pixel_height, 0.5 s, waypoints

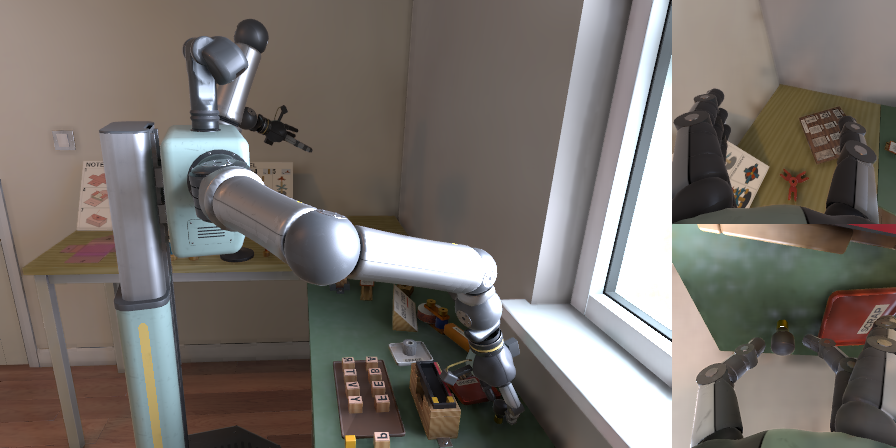R 327 589 705, 32 94 10, -29 0 96, 44, tips 0 -31 145, 23 98 133, 0 30 147, -23 103 129. L -132 234 1699, 75 40 52, 47 23 -85, 126, tips 0 76 145, 23 -74 147, 0 -74 147, -23 -74 147. Base. Camera 627, 1 31 95, 100 -2 0

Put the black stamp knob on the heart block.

R499404038500500500492t500505501i500504496m500494500r500500500 L299141392500500500500 B500500500
